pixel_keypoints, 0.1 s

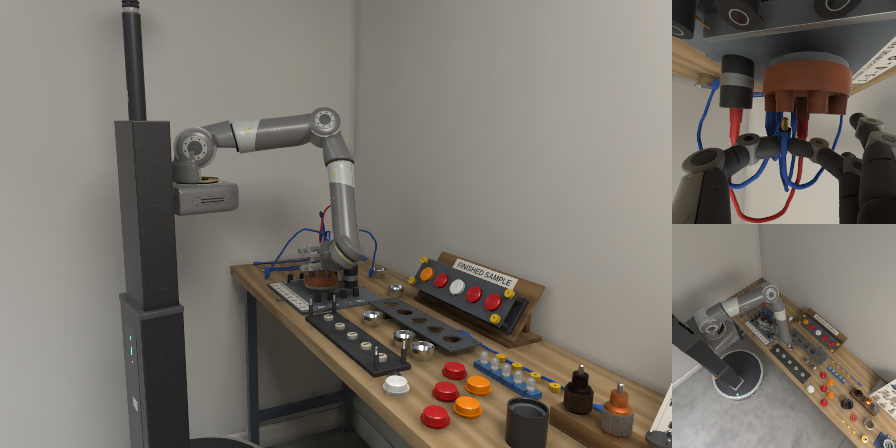R -20 114 1759, -19 14 97, -98 3 -19, 7, tips 0 -17 156, 30 94 176, 0 14 159, -30 94 176. Base. Camera 558, 1 -98 -18

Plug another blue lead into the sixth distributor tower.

R500546500496550499491550500t500517490i500500500m500471481r500500500 B500500500
